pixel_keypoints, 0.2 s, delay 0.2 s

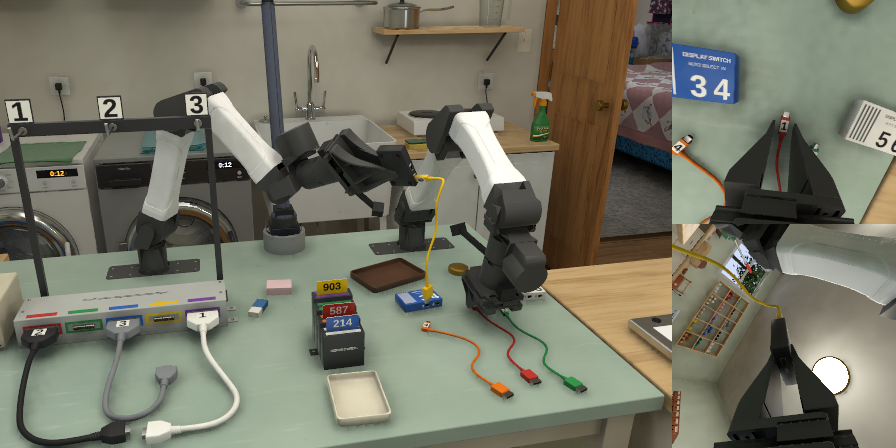R 102 -91 1078, 68 -14 -72, 44 -70 55, 18. L 269 149 1198, -6 81 58, 96 -10 24, 24. Camera 586, 0 -93 -36

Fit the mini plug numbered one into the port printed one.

R510440500554429502560411499 L649543501641614498632616503
